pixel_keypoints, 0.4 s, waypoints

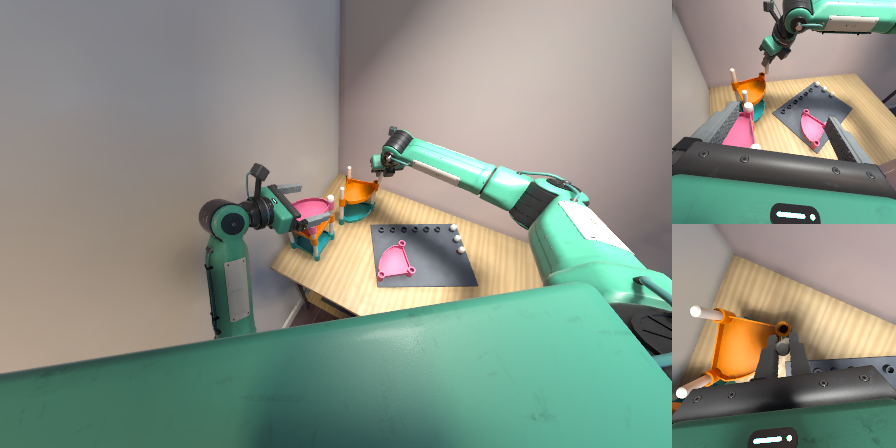R 174 -195 861, -4 15 99, 99 -9 5, 14. L -65 -55 563, 70 -23 68, 63 64 -43, 110. Base. Camera 1650, 0 -56 -83

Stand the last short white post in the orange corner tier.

R551403502540422502545422501 L431479499489490499459444499 B500500500
